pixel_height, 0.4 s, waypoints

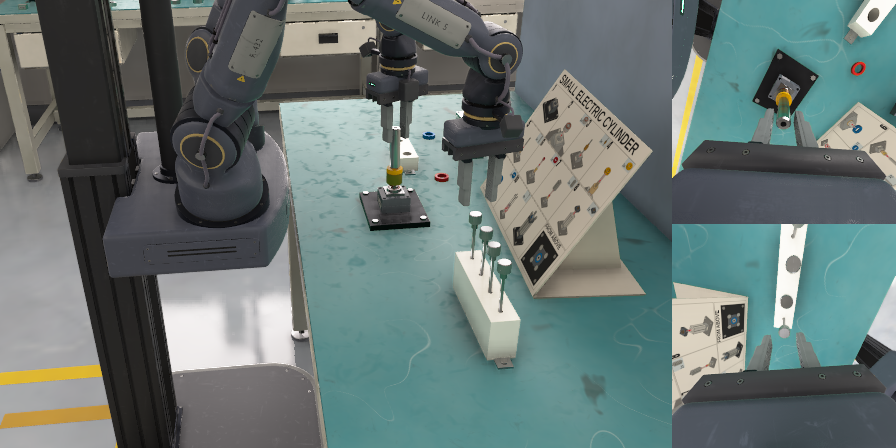R 211 496 996, 0 100 0, -95 0 -31, 35. L 108 512 1294, 0 100 0, 85 0 53, 29. Base. Camera 680, -1 48 88, 100 1 0

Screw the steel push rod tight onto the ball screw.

R477194184 L395133168500494500487 B500500500
